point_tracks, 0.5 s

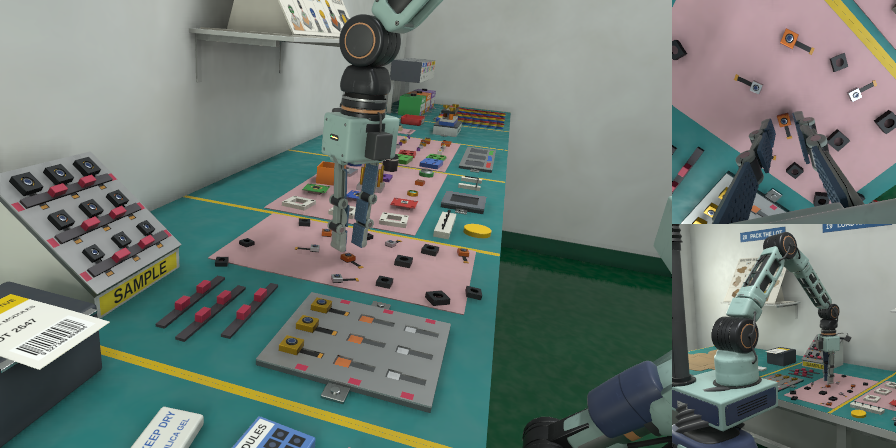R 21 16 795, -9 94 34, 79 -14 60, 28. Base. Camera 330, 8 -94 -34
0: (357.1, 156.7, 0.754)
1: (336.6, 235.7, 0.780)
2: (360.8, 230.9, 0.809)
base: (0.000, 0.000, 0.000)

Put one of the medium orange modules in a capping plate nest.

0: (355.6, 165.1, 0.757)
1: (335.6, 243.5, 0.784)
2: (360.0, 238.2, 0.812)
